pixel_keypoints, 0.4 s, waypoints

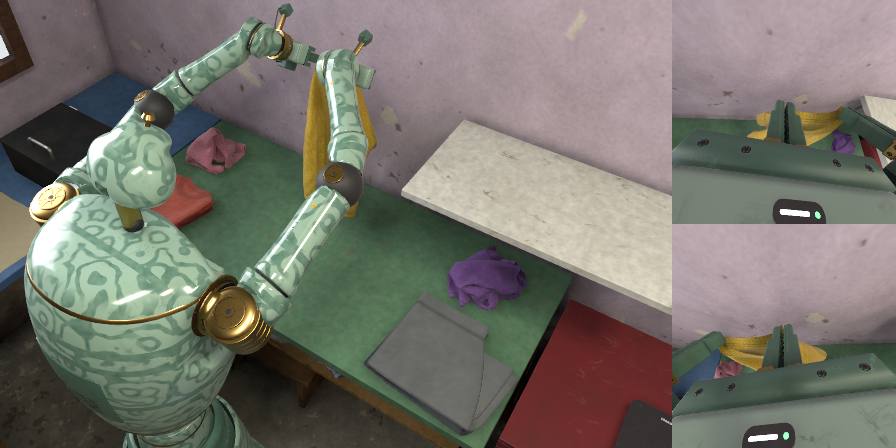R 53 -368 1495, 23 -18 96, 92 37 -16, 3. L -45 -415 1538, 65 3 76, 69 41 -60, 3. Base. Camera 1296, 0 -69 -72

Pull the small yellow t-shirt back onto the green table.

R520272505524272505536278504 L458236504494255503486251506 B500500500
